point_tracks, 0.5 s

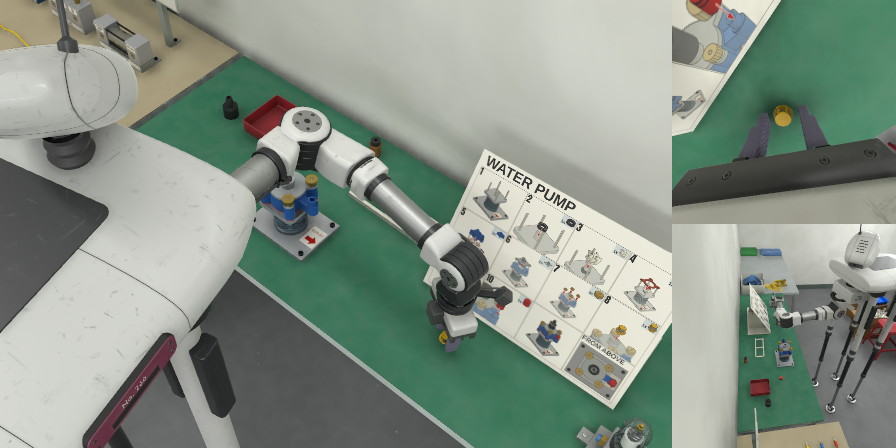R 208 208 1400, 0 62 79, 24 76 -60, 38. Base. Camera 1250, -1 -62 -78
0: (454.1, 299.6, 1.305)
1: (441.1, 320.8, 1.417)
2: (451.4, 347.3, 1.382)
base: (0.000, 0.000, 0.000)

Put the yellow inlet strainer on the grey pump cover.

0: (454.1, 298.3, 1.303)
1: (442.9, 324.5, 1.408)
2: (449.4, 341.1, 1.386)
